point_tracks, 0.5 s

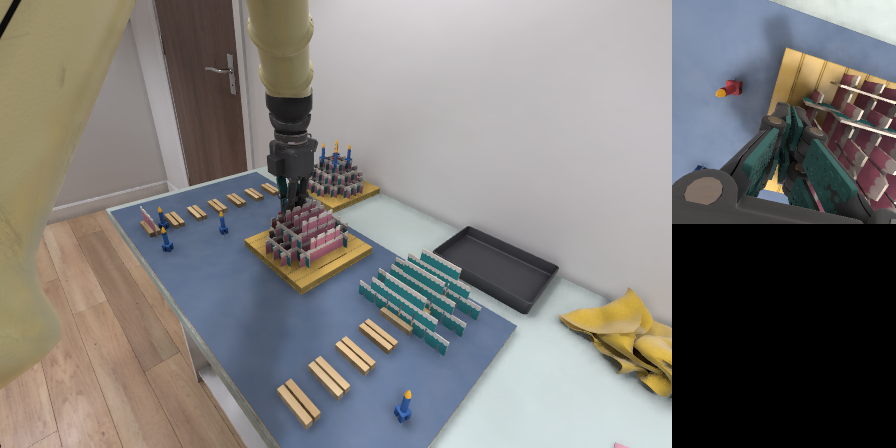R -93 -34 719, -4 84 54, 69 42 -59, 1. Camera 1229, 6 -85 -53
0: (290.7, 155.4, 0.654)
1: (289.6, 205.6, 0.725)
2: (295.6, 209.4, 0.713)

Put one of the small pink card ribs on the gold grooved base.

0: (293.5, 160.0, 0.663)
1: (291.0, 209.8, 0.732)
2: (296.6, 213.4, 0.720)
